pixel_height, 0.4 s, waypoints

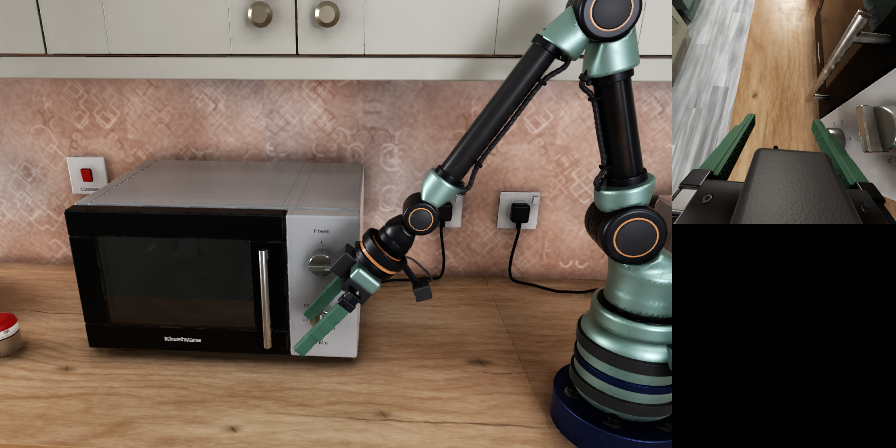R -40 405 667, -64 77 7, 9 -2 100, 80. Camera 490, 0 35 94, 100 0 0

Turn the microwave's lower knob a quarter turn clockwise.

R311323084502501499500
